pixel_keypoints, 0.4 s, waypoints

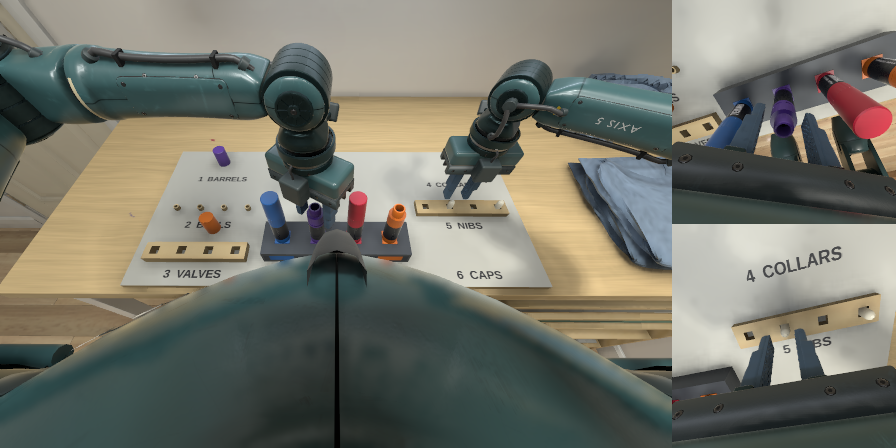R 245 -65 521, 0 54 84, 100 0 0, 26. L -34 -18 426, 1 54 84, 85 44 -29, 44. Base. Head 0 57. Camera 474, 0 -54 -84

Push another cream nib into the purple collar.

R648380500 L472401500497475534460489466 B500500500
